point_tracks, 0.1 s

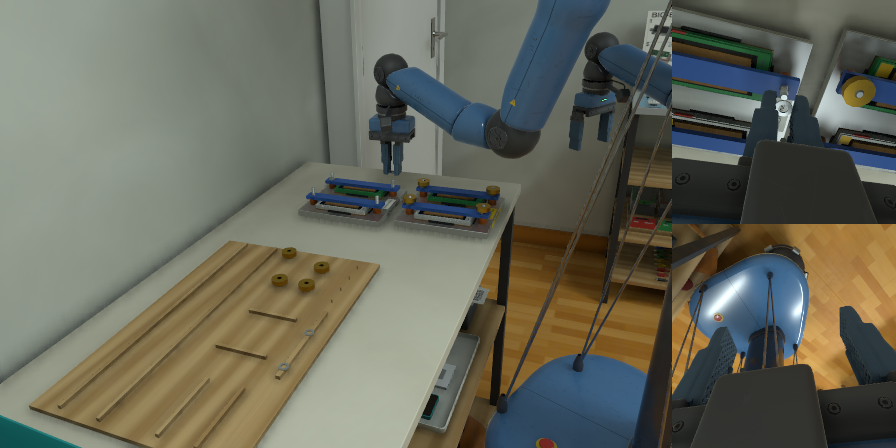R 635 -209 1453, 6 90 44, 87 -26 42, 94. L 132 -129 1351, 6 90 44, 92 13 -38, 15. Base. Camera 567, -6 -90 -44
0: (595.0, 91.8, 1.401)
1: (572.8, 144.3, 1.429)
2: (603.8, 135.0, 1.477)
10: (390.8, 117.1, 1.299)
11: (398.8, 168.1, 1.345)
12: (384.5, 166.8, 1.358)
base: (0.000, 0.000, 0.000)

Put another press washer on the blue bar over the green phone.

10: (390.9, 121.2, 1.303)
11: (397.6, 171.7, 1.350)
12: (385.7, 170.6, 1.361)
